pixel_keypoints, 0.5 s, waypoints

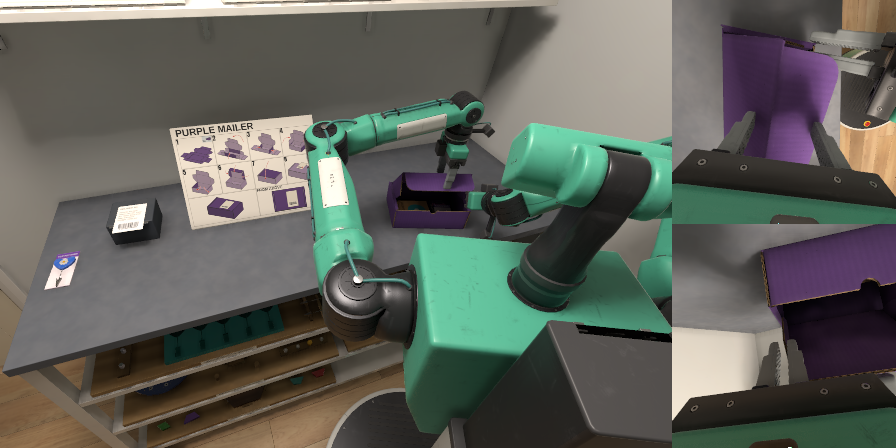R 411 -83 1034, -4 -21 98, -100 -2 -4, 10. L 319 -140 1017, -4 73 68, 2 68 -73, 71. Base. Camera 747, 4 -74 -67

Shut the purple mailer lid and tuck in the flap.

R676436506658451507651451507 L618374500610441504604416497 B500500500
